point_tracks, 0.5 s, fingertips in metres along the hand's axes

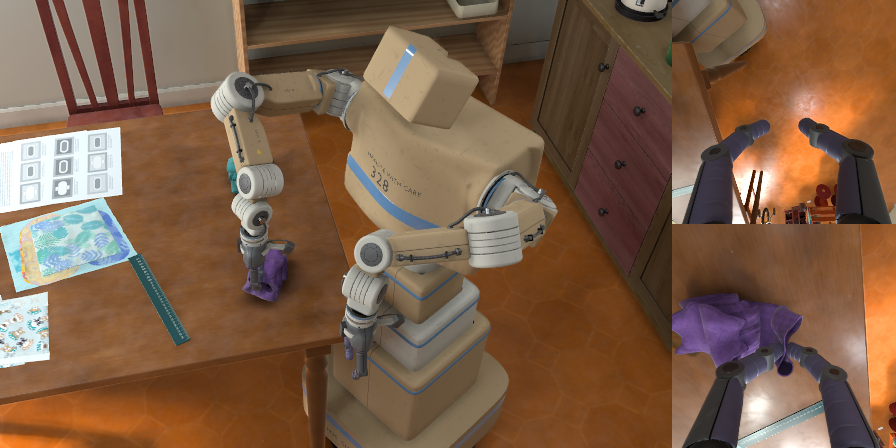R -180 133 1833, -1 70 72, -12 71 -69, 0, tips 0 -8 147, 0 8 148. L 34 280 1581, -8 72 69, 24 69 -68, 30, tips 0 24 146, 0 -23 147. Base. Camera 2265, 1 -70 -72
0: (254.4, 245.3, 1.747)
1: (258.5, 277.0, 1.840)
2: (256.9, 283.6, 1.826)
3 thumb: (0.000, -0.008, 0.147)
4 index: (0.000, 0.008, 0.148)
10: (358.2, 325.1, 1.498)
11: (355.3, 372.9, 1.564)
12: (348.8, 352.6, 1.598)
13 thumb: (0.000, 0.024, 0.146)
14 index: (0.000, -0.023, 0.147)
base: (0.000, 0.000, 0.000)

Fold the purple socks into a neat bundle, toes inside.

0: (250.6, 276.3, 1.752)
1: (254.3, 306.7, 1.844)
2: (252.6, 313.4, 1.830)
3 thumb: (0.000, 0.027, 0.124)
4 index: (0.000, -0.040, 0.110)
10: (358.3, 325.1, 1.498)
11: (355.5, 373.0, 1.564)
12: (349.0, 352.6, 1.598)
14 index: (0.000, -0.024, 0.147)
